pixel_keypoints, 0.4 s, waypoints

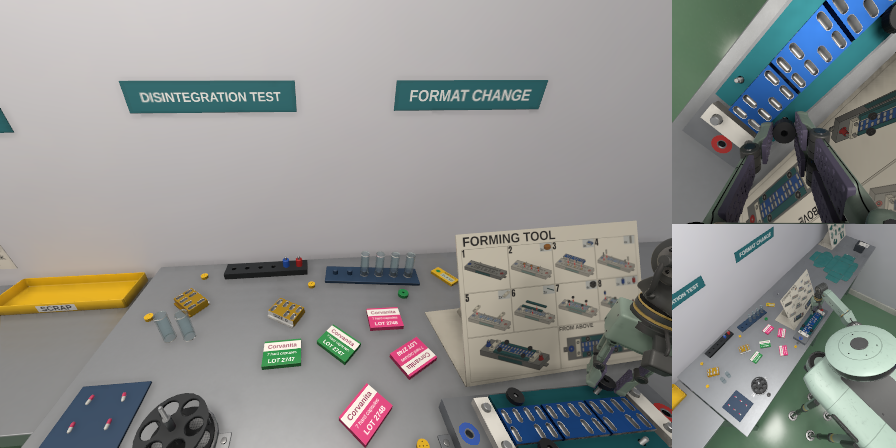R 473 267 459, 0 87 49, -76 -32 57, 24. Base. Camera 540, 0 -87 -49

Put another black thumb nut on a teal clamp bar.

R804668519780746520751724513 B500500500
